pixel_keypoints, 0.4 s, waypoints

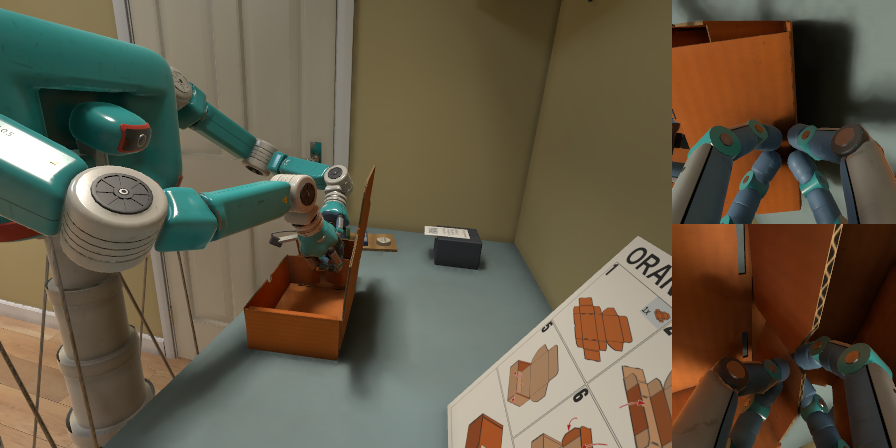R -8 92 755, 33 69 64, 71 -63 32, 3, tips 0 -4 121, 17 0 122, 0 12 123, -11 0 122. L -20 60 818, -13 82 -56, -58 39 72, 11, tips 0 13 123, 11 0 122, 0 -12 122, -13 0 123. Base. Camera 373, 2 -95 -30

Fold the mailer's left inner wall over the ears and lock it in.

R475504502493563504498555501t500514491i479500488m500475483r524500484 L497476495486540497494532490t500500500i503500502m500494503r500500500 B500500500
